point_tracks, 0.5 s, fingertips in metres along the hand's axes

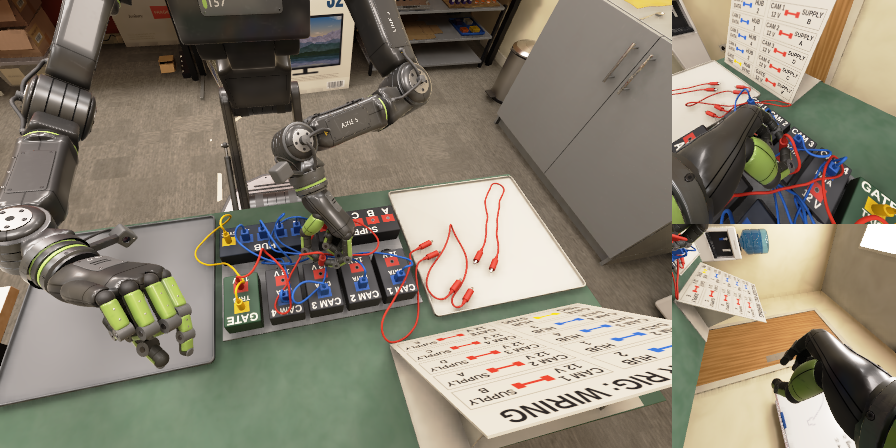R -184 141 353, 48 88 0, 83 -45 -33, 13, tips 15 27 124, 15 67 125, 6 43 74, -10 41 66, -22 39 59. L -27 76 587, -26 89 36, -94 -32 9, 2, tips 18 -34 106, 18 -57 108, 6 -45 63, -10 -43 56, -21 -42 51. Base. Camera 625, 5 -56 -82
0: (119.0, 254.4, 0.352)
1: (160.9, 353.2, 0.358)
2: (180.3, 343.8, 0.347)
3 thumb: (0.015, 0.027, 0.124)
4 index: (0.015, 0.067, 0.125)
5 middle: (0.006, 0.043, 0.074)
6 ring: (-0.010, 0.041, 0.066)
7 little: (-0.022, 0.039, 0.059)
10: (337.9, 205.0, 0.544)
11: (315.0, 262.0, 0.588)
12: (326.2, 265.9, 0.586)
13 thumb: (0.018, -0.034, 0.106)
14 index: (0.018, -0.057, 0.108)
15 middle: (0.006, -0.045, 0.063)
16 ring: (-0.010, -0.043, 0.056)
17 little: (-0.021, -0.042, 0.051)
base: (0.000, 0.000, 0.000)

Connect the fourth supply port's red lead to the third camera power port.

0: (118.8, 254.5, 0.352)
1: (160.8, 353.2, 0.358)
2: (180.1, 343.9, 0.347)
5 middle: (0.006, 0.043, 0.075)
7 little: (-0.021, 0.039, 0.059)
10: (333.9, 206.4, 0.562)
11: (315.0, 265.0, 0.598)
12: (325.2, 267.6, 0.597)
13 thumb: (0.018, -0.040, 0.104)
14 index: (0.019, -0.051, 0.105)
17 little: (-0.021, -0.041, 0.052)
